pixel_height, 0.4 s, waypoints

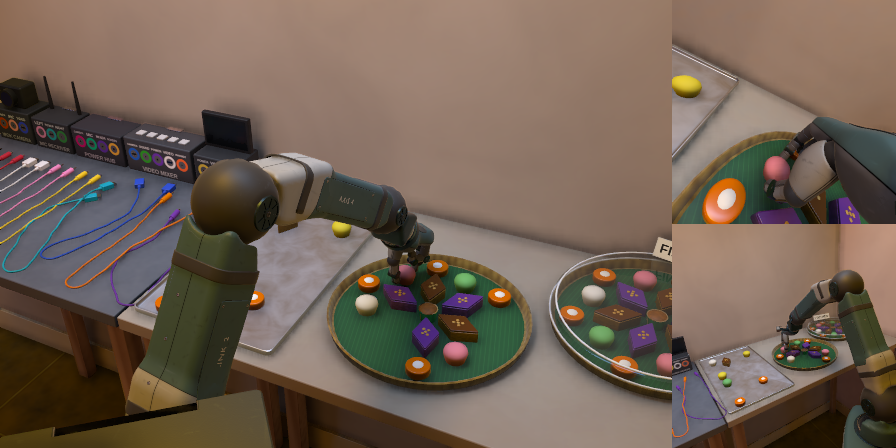R 100 820 1114, -11 99 12, 73 0 68, 19, tips 16 23 124, 16 70 125, 7 43 68. Base. Camera 849, -2 54 84, 100 3 0

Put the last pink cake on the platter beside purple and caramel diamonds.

R405273024500500500504t500497500i500504500m500500500 B500500500
